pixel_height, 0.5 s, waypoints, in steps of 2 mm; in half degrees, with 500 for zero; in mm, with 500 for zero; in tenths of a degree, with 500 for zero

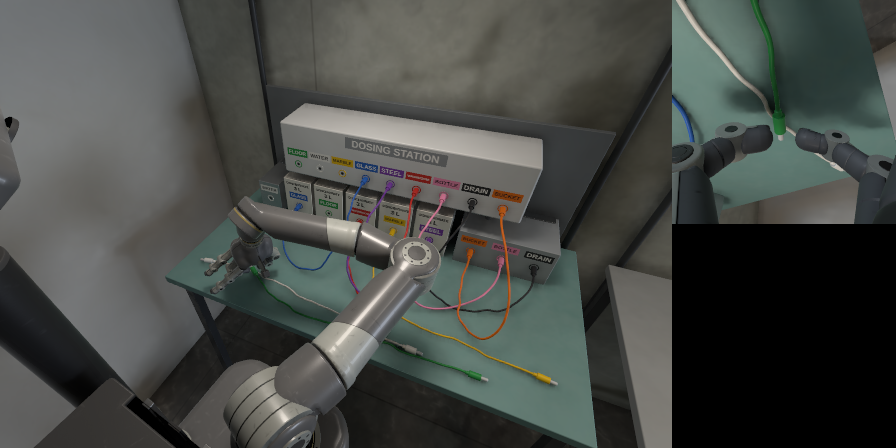R -271 779 715, -19 94 27, -88 -5 -48, 20, tips 0 -23 158, 30 124 157, 0 21 160, -30 124 157. Base. Camera 1648, -1 65 76, 100 2 0

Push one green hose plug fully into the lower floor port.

R255274417501484500499t500500501i500500500m500500500r500500500 B500500500
